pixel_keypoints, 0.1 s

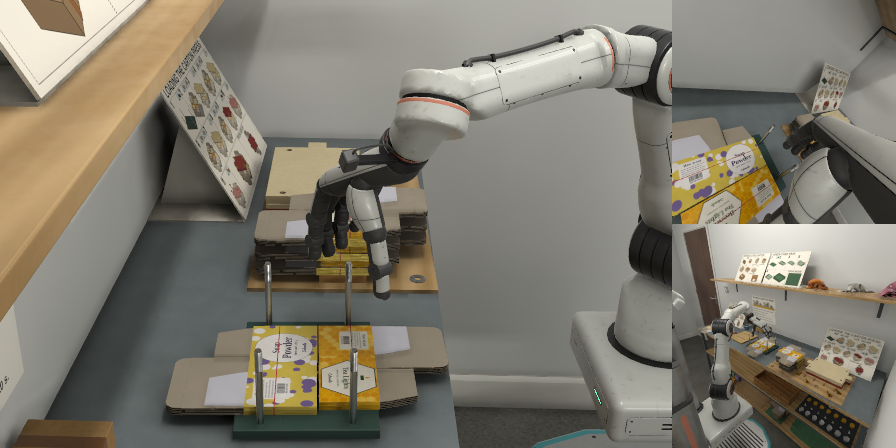R 18 57 1290, -2 92 38, -56 -32 76, 128, tips 22 -8 177, 30 141 178, 5 141 178, -18 142 172, -39 140 150. Base. Camera 759, 1 -91 -42

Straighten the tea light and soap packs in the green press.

R529441500552594498503531505t500500500i500500500m500500500r500500500l500502499 B500500500
